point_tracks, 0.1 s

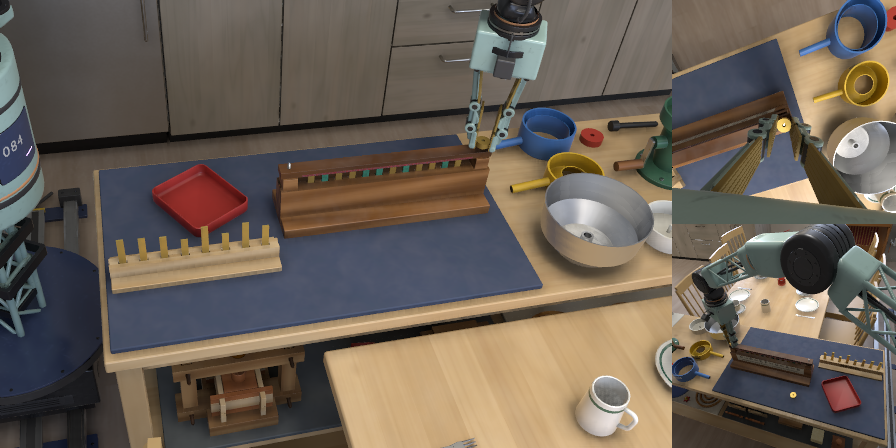R 287 -170 1524, -7 71 70, 97 21 -11, 25. Base. Camera 1081, 8 -72 -69
0: (497.0, 82.7, 1.440)
1: (472.0, 132.5, 1.526)
2: (495.0, 137.0, 1.521)
base: (0.000, 0.000, 0.000)

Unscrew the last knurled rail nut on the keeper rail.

0: (497.4, 82.6, 1.439)
1: (478.8, 134.9, 1.521)
2: (488.7, 134.5, 1.524)
